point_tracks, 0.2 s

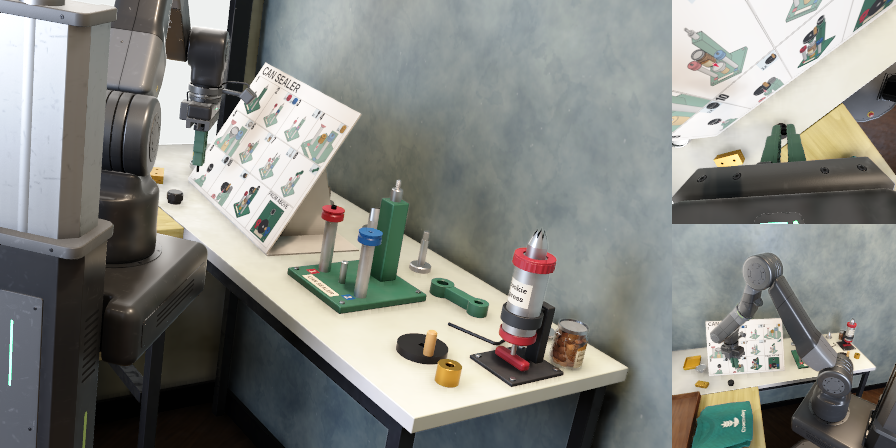R -276 -132 1906, -14 93 33, -5 32 -94, 8. Base. Camera 642, 14 -93 -33
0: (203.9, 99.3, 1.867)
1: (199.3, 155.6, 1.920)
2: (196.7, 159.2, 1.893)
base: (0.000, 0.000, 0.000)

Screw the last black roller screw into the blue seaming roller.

0: (218.4, 101.4, 1.826)
1: (213.1, 159.6, 1.874)
2: (210.7, 162.1, 1.855)
